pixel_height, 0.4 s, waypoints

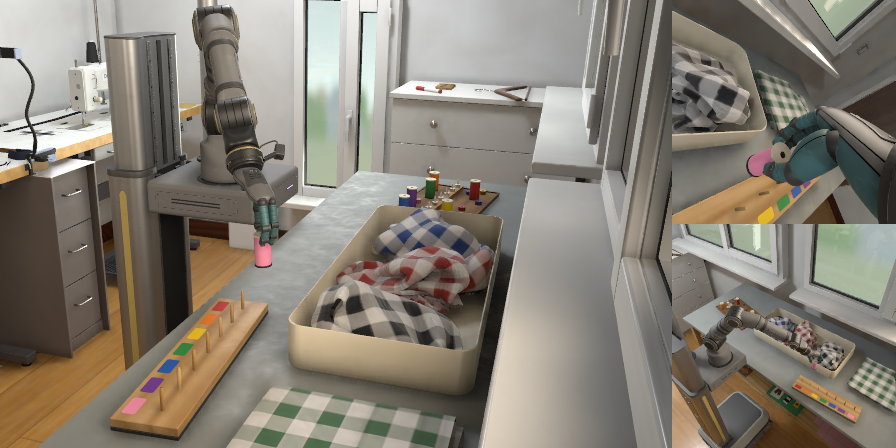R -113 396 1093, 2 100 -5, 39 -6 -92, 22, tips 13 21 105, 20 54 105, 5 56 105. Base. Camera 580, 1 32 95, 100 -2 0

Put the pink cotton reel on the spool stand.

R263235184500500500485t501516495i499493497m500493497 B509393500
